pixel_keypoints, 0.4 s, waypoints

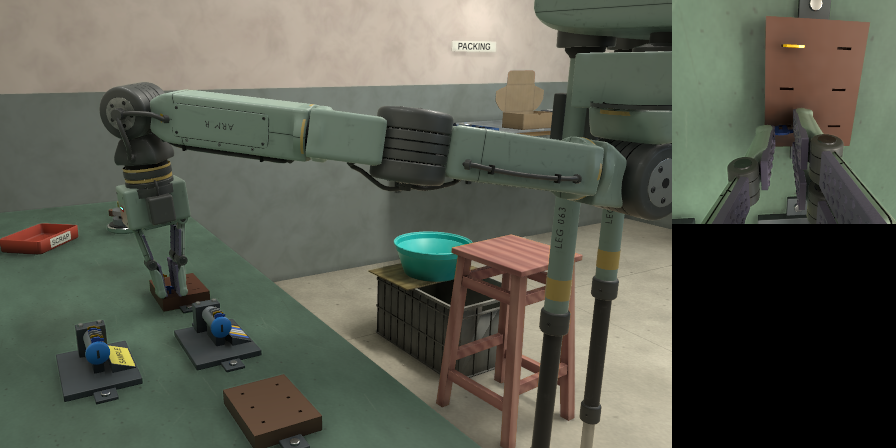R -240 84 861, 9 95 30, 86 -23 46, 13. Camera 1158, 0 -97 -25

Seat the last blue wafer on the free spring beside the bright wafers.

R334463515338584516351580509
